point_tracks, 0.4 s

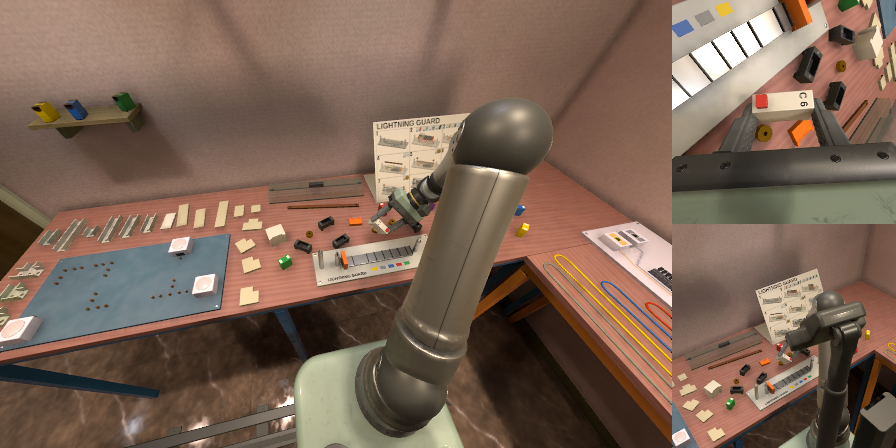R 147 2 728, -70 55 46, -71 -62 -32, 55. Base. Head -12 49. Camera 632, 0 -66 -75
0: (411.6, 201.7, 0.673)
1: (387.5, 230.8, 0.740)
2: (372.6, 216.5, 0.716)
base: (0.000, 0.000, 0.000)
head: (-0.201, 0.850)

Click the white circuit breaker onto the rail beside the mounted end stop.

0: (404.9, 206.5, 0.652)
1: (379.6, 236.8, 0.708)
2: (366.4, 221.2, 0.704)
head: (-0.200, 0.850)
